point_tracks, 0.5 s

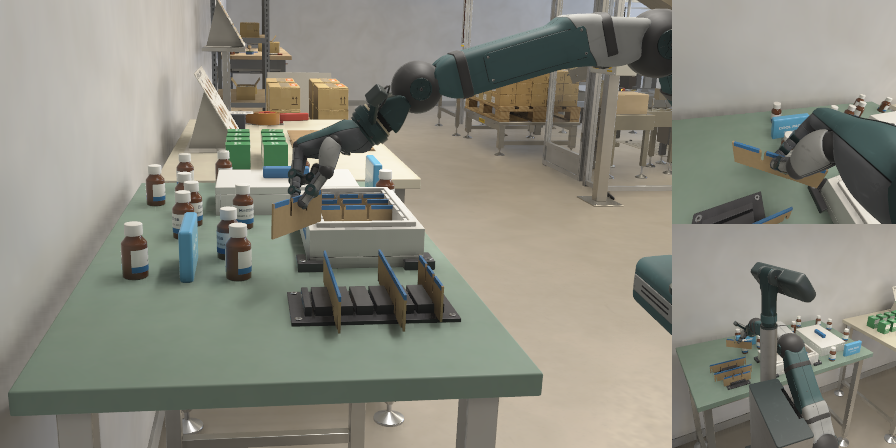R -53 -37 1123, -34 91 -23, -84 -18 51, 0, tips 15 39 124, 16 53 126, 6 45 64. Base. Camera 393, 2 -97 -26
0: (326.6, 124.6, 1.151)
1: (304.1, 198.6, 1.118)
2: (292.9, 196.3, 1.128)
3: (0.015, 0.039, 0.124)
4: (0.016, 0.053, 0.126)
5: (0.006, 0.045, 0.064)
base: (0.000, 0.000, 0.000)

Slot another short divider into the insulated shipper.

0: (326.3, 124.7, 1.152)
1: (303.9, 198.5, 1.119)
2: (292.7, 196.3, 1.129)
3: (0.016, 0.046, 0.122)
4: (0.017, 0.046, 0.123)
base: (-0.157, 0.025, -0.323)
